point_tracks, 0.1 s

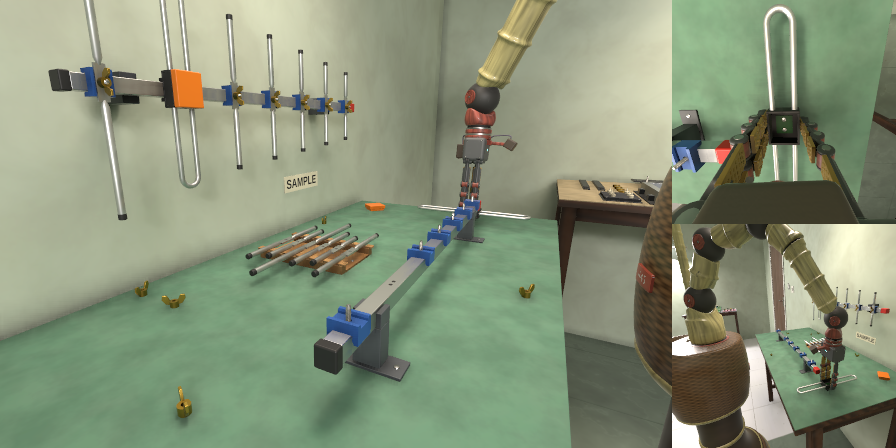R 357 -45 970, -4 98 19, 49 -14 86, 43. Base. Camera 246, 0 -97 -26
0: (474.1, 160.6, 0.948)
1: (466.8, 207.4, 0.943)
2: (471.1, 205.0, 0.998)
base: (0.000, 0.000, 0.000)

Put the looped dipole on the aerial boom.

0: (475.5, 145.3, 0.938)
1: (468.6, 192.4, 0.936)
2: (472.1, 191.0, 0.983)
